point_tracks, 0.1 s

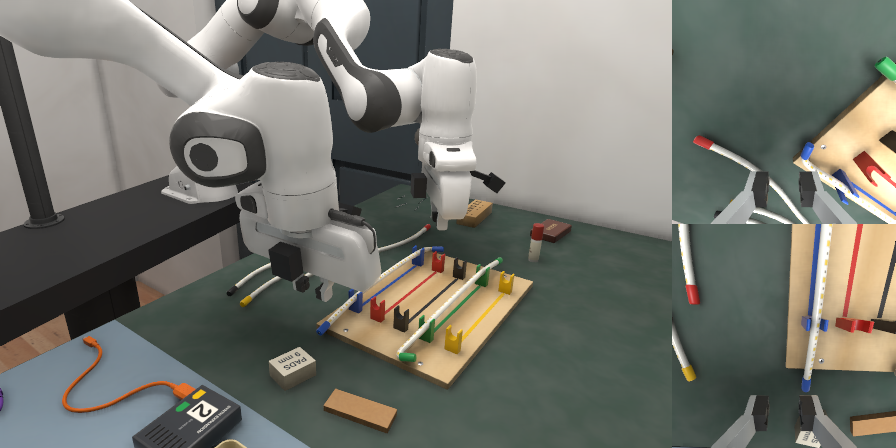R -32 83 652, 8 87 48, 81 23 -55, 25. L 187 -10 883, 1 93 37, 2 37 -93, 25. Camera 397, -1 -92 -38
0: (301.3, 205.1, 0.594)
1: (298.4, 280.3, 0.664)
2: (324.5, 290.3, 0.639)
10: (443.2, 152.3, 0.838)
11: (441.1, 222.0, 0.862)
12: (435.7, 213.0, 0.904)

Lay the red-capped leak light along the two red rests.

0: (299.8, 197.0, 0.620)
1: (295.5, 271.2, 0.688)
2: (320.6, 280.6, 0.663)
10: (441.3, 149.1, 0.855)
11: (441.1, 217.4, 0.880)
12: (431.6, 209.0, 0.920)
